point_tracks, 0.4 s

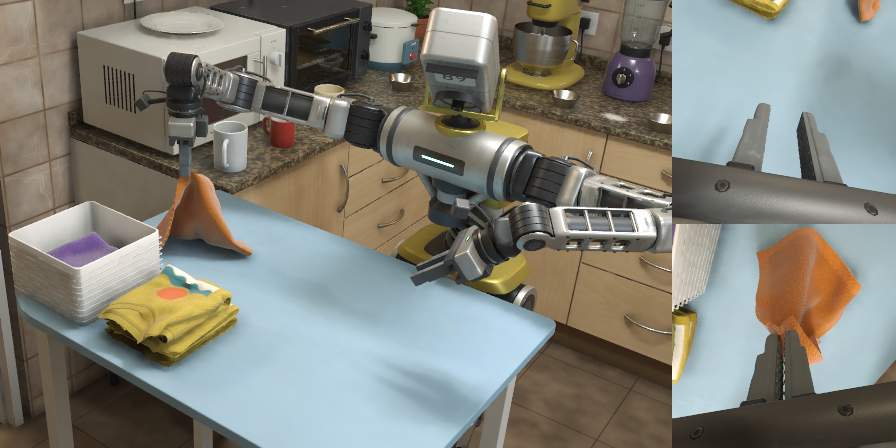R -303 -109 1729, -6 88 46, -3 -47 88, 4. L 145 83 1453, -77 38 52, 36 -43 83, 26. Base. Camera 906, 6 -89 -46
0: (183.2, 112.5, 1.674)
1: (183.8, 171.2, 1.719)
2: (185.3, 166.3, 1.740)
10: (481.7, 246.7, 1.390)
11: (424.6, 266.0, 1.471)
12: (417.2, 278.8, 1.434)
base: (0.000, 0.000, 0.000)

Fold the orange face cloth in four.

0: (188.5, 98.4, 1.640)
1: (190.8, 158.6, 1.686)
2: (188.6, 154.0, 1.705)
10: (478.2, 248.5, 1.392)
11: (420.6, 265.8, 1.474)
12: (412.9, 278.5, 1.436)
